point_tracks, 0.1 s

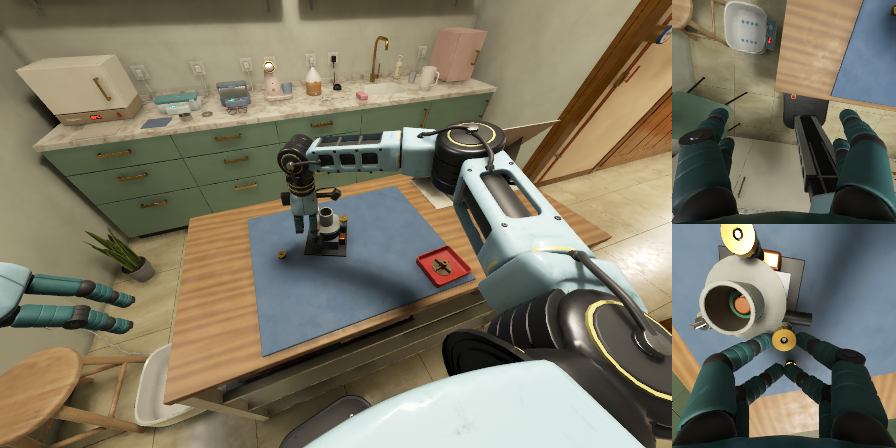R -78 10 624, 0 69 73, 9 72 -68, 22, tips 19 -19 131, 19 19 131, -19 7 128, -19 -7 128. L -329 134 261, 0 69 73, 88 -34 33, 112, tips 19 66 131, 19 -66 131, -19 -66 131, -19 66 131. Base. Head -28 47. Camera 578, 0 -69 -73
0: (302.1, 192.8, 0.537)
1: (306.8, 221.2, 0.638)
2: (306.9, 232.2, 0.610)
3: (0.019, -0.019, 0.131)
4: (0.019, 0.019, 0.131)
5: (-0.019, 0.007, 0.128)
6: (-0.019, -0.007, 0.128)
10: (-89.3, 289.4, 0.174)
11: (119.8, 311.3, 0.283)
12: (-27.3, 369.6, 0.240)
13: (0.019, 0.066, 0.131)
14: (0.019, -0.066, 0.131)
15: (-0.019, -0.066, 0.131)
16: (-0.019, 0.066, 0.131)
base: (0.000, 0.000, 0.000)
head: (-0.494, 0.812)

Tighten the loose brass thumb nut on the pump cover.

0: (302.9, 195.1, 0.530)
1: (303.4, 223.7, 0.631)
2: (312.0, 234.4, 0.604)
3: (0.019, -0.022, 0.130)
4: (0.019, 0.022, 0.131)
5: (-0.019, 0.012, 0.128)
6: (-0.019, -0.011, 0.128)
10: (-90.4, 289.9, 0.174)
11: (119.2, 311.6, 0.282)
12: (-28.0, 370.0, 0.239)
head: (-0.491, 0.812)
